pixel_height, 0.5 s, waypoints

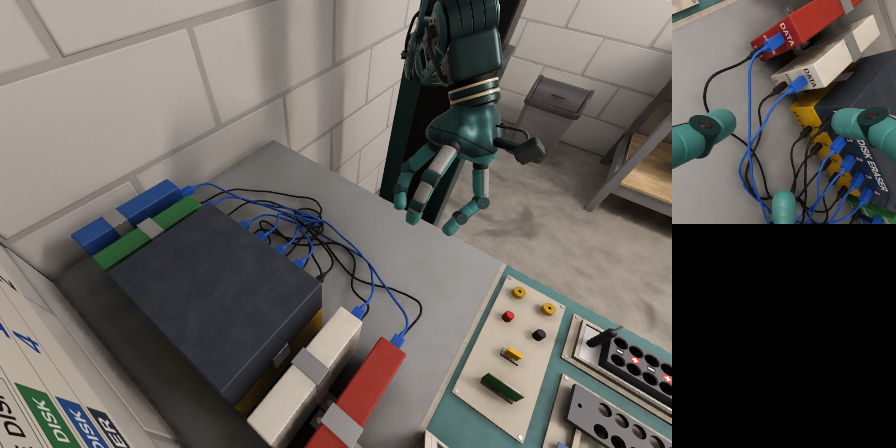R 133 328 298, -39 76 -51, -92 -32 23, 74, tips 0 -45 152, 39 23 152, -39 23 153. Base. Camera 542, 2 77 64, 100 -3 0

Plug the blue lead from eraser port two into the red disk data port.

done
